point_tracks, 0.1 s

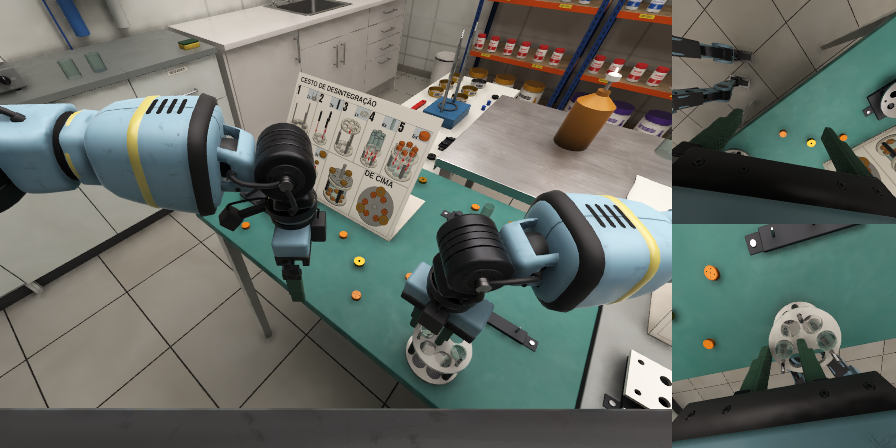R 155 175 488, -1 68 74, 76 48 -43, 36. L -59 68 498, 1 68 73, 1 -73 68, 110. Base. Head 0 47. Camera 561, 0 -68 -73
0: (448.6, 291.3, 0.400)
1: (412.8, 316.9, 0.500)
2: (443.0, 338.2, 0.476)
10: (292.7, 213.4, 0.410)
11: (303.9, 234.0, 0.543)
12: (296.9, 297.1, 0.454)
base: (0.000, 0.000, 0.000)
head: (0.001, 0.821)

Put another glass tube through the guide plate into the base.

0: (450.2, 288.3, 0.394)
1: (413.7, 314.8, 0.495)
2: (444.4, 336.2, 0.470)
